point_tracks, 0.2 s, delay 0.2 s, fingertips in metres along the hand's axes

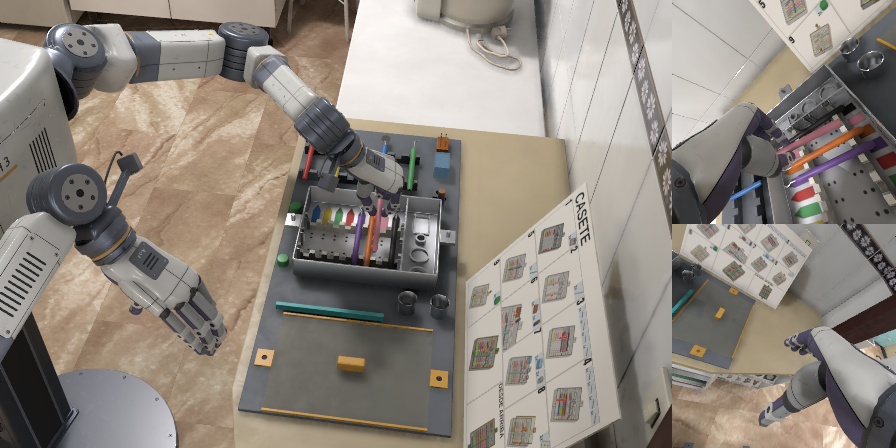R -205 123 1020, -2 71 70, 94 25 -22, 96, tips 15 -12 123, 21 106 124, 4 106 125, -13 107 122, -28 104 102. L 78 -24 1446, -1 61 79, -100 -7 4, 0, tips 15 -37 124, 16 -57 125, 6 -45 63, -10 -43 56, -22 -41 51. Base. Camera 1078, 2 -71 -71
0: (163.4, 255.0, 0.936)
1: (135.8, 306.3, 1.033)
2: (216.8, 331.0, 1.007)
3 thumb: (0.015, -0.012, 0.123)
4 index: (0.021, 0.106, 0.124)
5 middle: (0.004, 0.106, 0.125)
6 ring: (-0.013, 0.107, 0.122)
7 little: (-0.028, 0.104, 0.102)
10: (381.6, 165.7, 1.351)
11: (372.5, 209.3, 1.446)
12: (383.5, 210.1, 1.445)
13 thumb: (0.015, -0.037, 0.124)
14 index: (0.016, -0.057, 0.125)
15 middle: (0.006, -0.045, 0.063)
16 ring: (-0.010, -0.043, 0.056)
17 little: (-0.022, -0.041, 0.051)
base: (0.000, 0.000, 0.000)

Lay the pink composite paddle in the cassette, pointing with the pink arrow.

0: (163.3, 254.5, 0.936)
1: (135.8, 305.8, 1.033)
2: (216.8, 330.5, 1.007)
10: (386.1, 175.6, 1.341)
11: (377.3, 218.2, 1.437)
12: (388.3, 218.9, 1.436)
13 thumb: (0.016, -0.046, 0.121)
14 index: (0.018, -0.048, 0.122)
17 little: (-0.021, -0.041, 0.051)
